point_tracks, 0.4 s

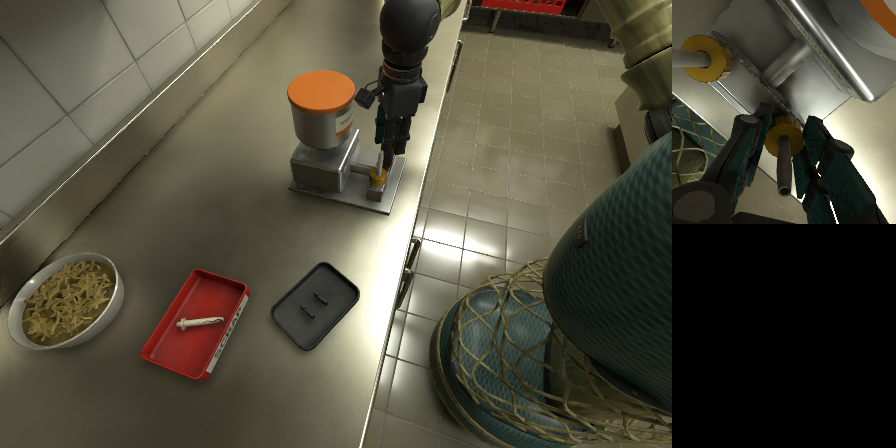R 114 -174 659, 2 56 83, -20 -81 55, 31. Camera 536, -2 -56 -83
0: (397.3, 87.8, 0.559)
1: (392.7, 148.3, 0.645)
2: (385.6, 132.3, 0.673)

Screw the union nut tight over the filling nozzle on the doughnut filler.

0: (397.1, 88.7, 0.560)
1: (383.5, 146.3, 0.651)
2: (394.7, 135.4, 0.669)
